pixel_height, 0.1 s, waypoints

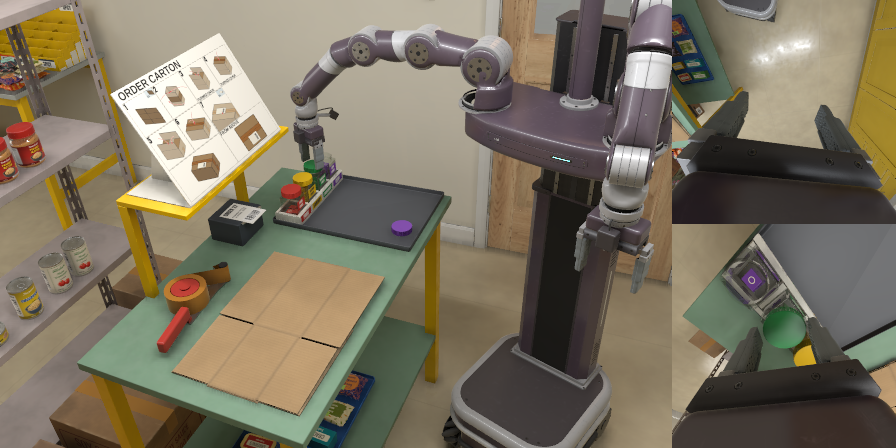R -148 955 1786, 1 100 0, 60 -1 -80, 65. L 440 776 939, 0 100 0, 72 0 -70, 94. Base. Camera 1080, -4 56 83, 100 8 0

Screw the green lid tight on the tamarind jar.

R311160123499445500500 L608272304500500500500 B500500500
